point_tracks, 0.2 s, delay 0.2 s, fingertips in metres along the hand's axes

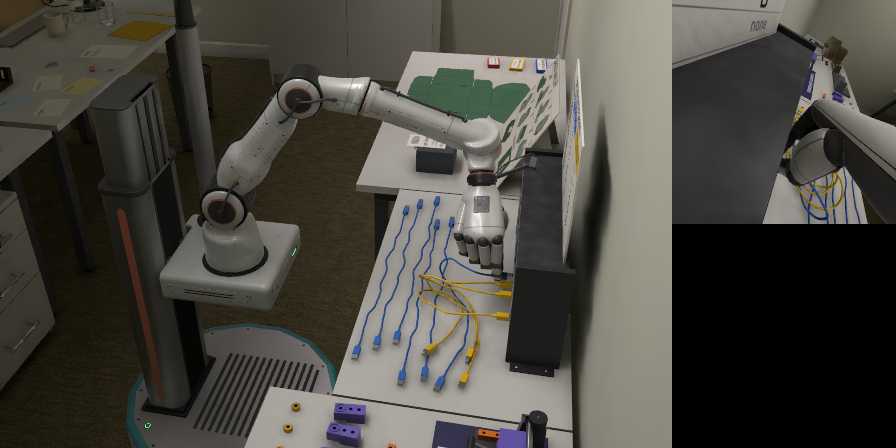R 361 103 1727, 20 84 50, -25 54 -81, 0, tips 23 51 176, 23 80 177, 9 64 88, -15 61 80, -31 59 72. Base. Camera 1144, -3 -83 -55
0: (490.5, 224.1, 1.667)
1: (496.3, 266.5, 1.735)
2: (495.5, 271.7, 1.719)
3 thumb: (0.023, 0.051, 0.176)
4 index: (0.023, 0.080, 0.177)
5 middle: (0.009, 0.064, 0.088)
6 ring: (-0.015, 0.061, 0.080)
7 little: (-0.031, 0.059, 0.072)
base: (0.000, 0.000, 0.000)

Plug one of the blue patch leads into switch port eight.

0: (491.2, 223.5, 1.669)
1: (497.0, 265.9, 1.737)
2: (496.2, 271.1, 1.721)
3 thumb: (0.026, 0.068, 0.170)
4 index: (0.026, 0.063, 0.171)
6 ring: (-0.015, 0.061, 0.079)
7 little: (-0.030, 0.059, 0.073)
